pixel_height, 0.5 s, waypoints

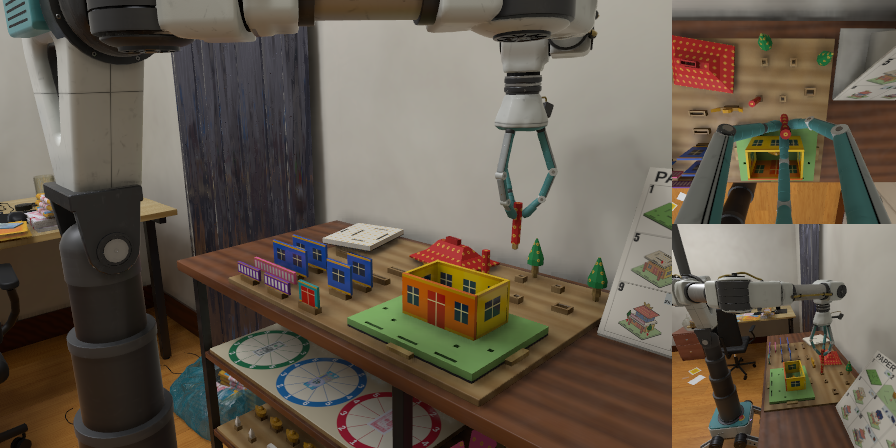R 313 238 933, 1 100 0, 19 0 -98, 11, tips 0 -10 199, 12 7 199, -10 6 199. Base. Camera 432, -1 26 97, 100 4 0

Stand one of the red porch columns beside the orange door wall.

R463234203500500501489t500506498i491495497m508496497 B500500500
